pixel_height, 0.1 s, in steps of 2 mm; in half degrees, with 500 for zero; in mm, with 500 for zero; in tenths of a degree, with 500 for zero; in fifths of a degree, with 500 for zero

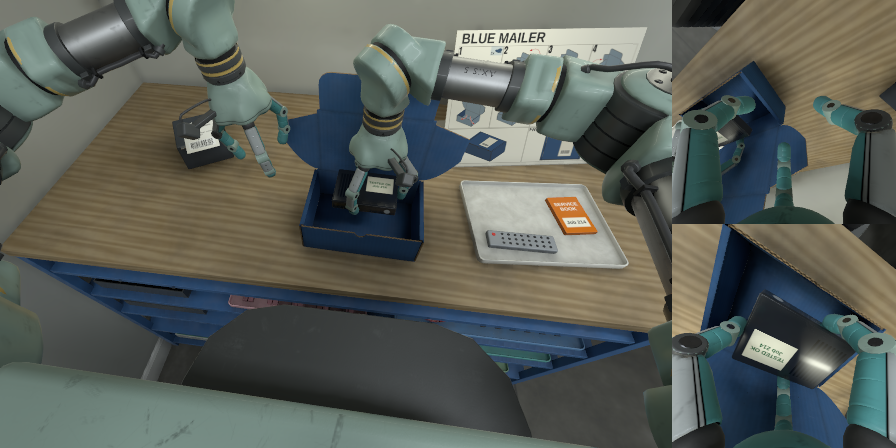R 70 446 390, 0 100 0, -99 0 16, 93, tips 0 -54 146, 49 28 147, -46 26 146. L -128 373 412, 15 99 3, -98 14 17, 74, tips 0 46 146, 39 -23 146, -39 -22 146. Base. Head 7 55. Camera 1430, 0 82 57, 100 0 0

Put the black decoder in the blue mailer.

R370196481500500500485t500512499i483491499m517491498 L262152528500500500501t500500500i500500500m500500500 B500500500 E501499
